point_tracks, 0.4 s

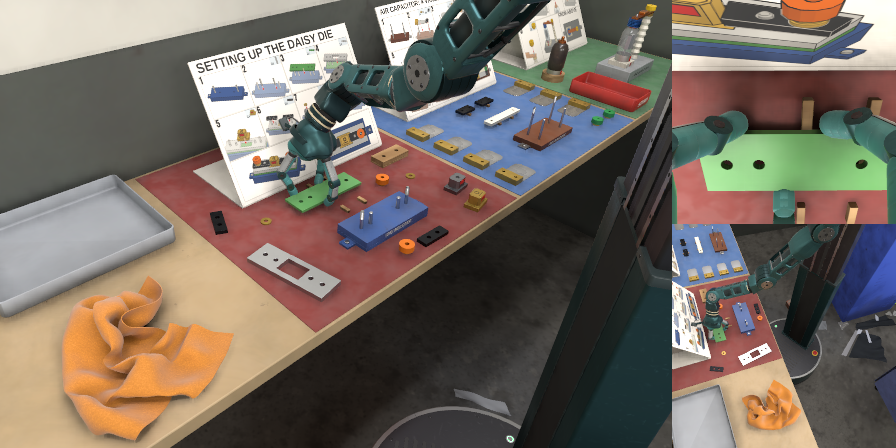R -50 -73 1172, -3 80 59, 97 -11 20, 67, tips 0 -39 151, 34 19 151, -42 24 152. Base. Camera 656, 3 -80 -59
0: (311.7, 138.3, 1.101)
1: (291.2, 190.9, 1.164)
2: (331.5, 186.8, 1.181)
3: (0.000, -0.039, 0.151)
4: (0.034, 0.019, 0.151)
5: (-0.042, 0.024, 0.152)
base: (0.000, 0.000, 0.000)

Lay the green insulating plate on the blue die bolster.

0: (327.0, 129.2, 1.062)
1: (308.5, 183.8, 1.126)
2: (342.9, 180.2, 1.141)
3: (0.000, -0.032, 0.150)
4: (0.023, 0.014, 0.148)
5: (-0.023, 0.014, 0.149)
